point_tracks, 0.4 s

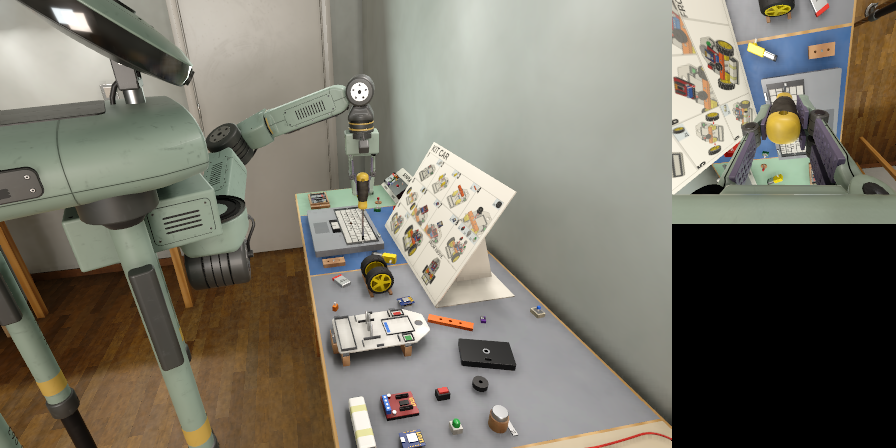R 71 -103 1014, 5 89 45, -100 5 1, 31. Base. Camera 555, -5 -90 -44
0: (360.5, 140.8, 0.960)
1: (370.9, 184.4, 1.014)
2: (352.0, 185.4, 1.014)
base: (0.000, 0.000, 0.000)

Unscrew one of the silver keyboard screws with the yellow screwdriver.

0: (359.6, 142.9, 0.962)
1: (366.6, 188.5, 1.002)
2: (354.7, 185.3, 1.028)
